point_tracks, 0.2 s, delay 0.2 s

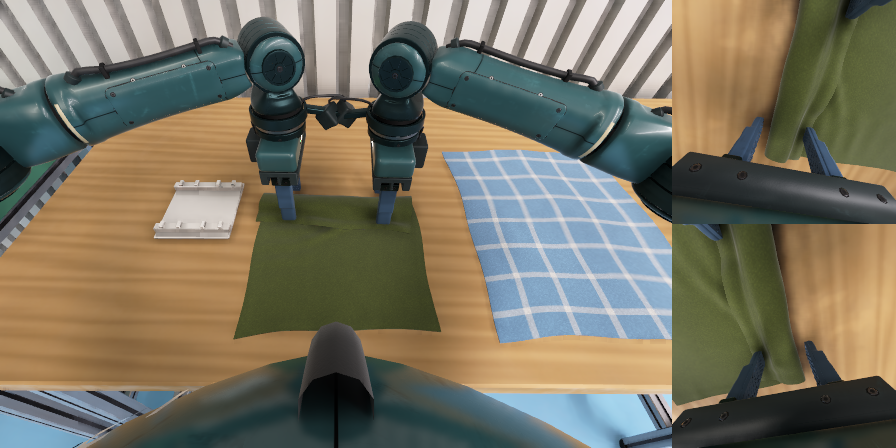R 71 -36 501, 0 65 76, 4 -76 65, 55. L -69 -41 505, 1 67 74, -4 74 -67, 55. Base. Head 0 49. Camera 372, 0 -66 -75
0: (391.7, 132.5, 0.411)
1: (382.8, 218.1, 0.477)
2: (380.1, 183.4, 0.526)
10: (280.3, 127.8, 0.415)
11: (287.1, 213.9, 0.480)
12: (293.2, 180.5, 0.530)
base: (0.000, 0.000, 0.000)
head: (0.000, 0.849)

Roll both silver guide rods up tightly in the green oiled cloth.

0: (391.3, 135.4, 0.414)
1: (382.5, 220.1, 0.480)
2: (379.8, 185.3, 0.529)
10: (280.7, 131.2, 0.419)
11: (287.5, 216.1, 0.484)
12: (293.5, 182.7, 0.534)
